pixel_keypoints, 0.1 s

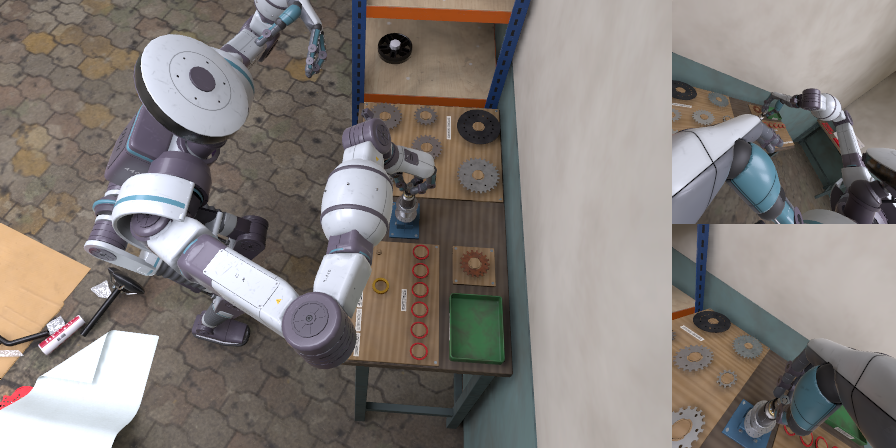R 187 -97 1590, 2 46 89, 100 2 -3, 7, tips 20 39 152, 34 67 154, 8 66 153. L -124 -421 1587, -51 85 -9, -86 -51 7, 119, tips 21 14 152, 30 -130 154, 6 -130 154. Base. Camera 2341, -2 -48 -88

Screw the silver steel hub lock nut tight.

R578400501570438501578443499t503510497i499496498m500498499 L474187500426226500473266500t500500500i500500500m500500500 B500500500
